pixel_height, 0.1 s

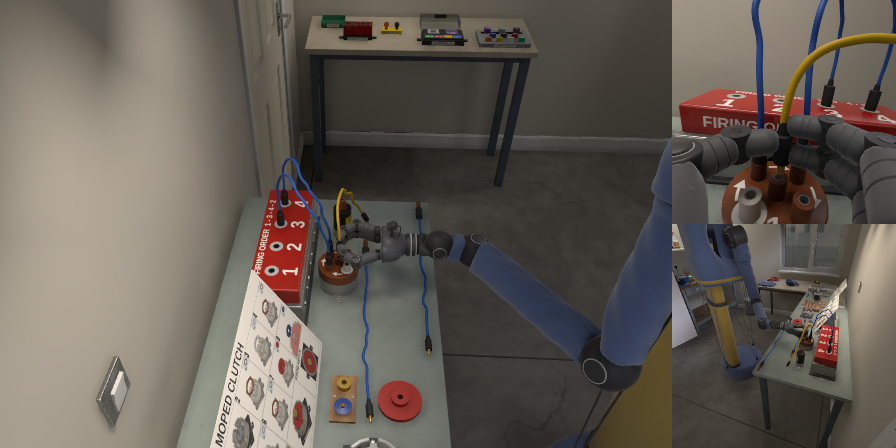R -5 1049 1101, -100 3 5, 5 -4 100, 6, tips 0 -16 158, 15 11 162, -15 14 162. Base. Camera 1193, -1 66 75, 100 1 0

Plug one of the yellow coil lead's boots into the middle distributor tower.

R337243144500500500494t500523485i500478486m500477485 B500500500
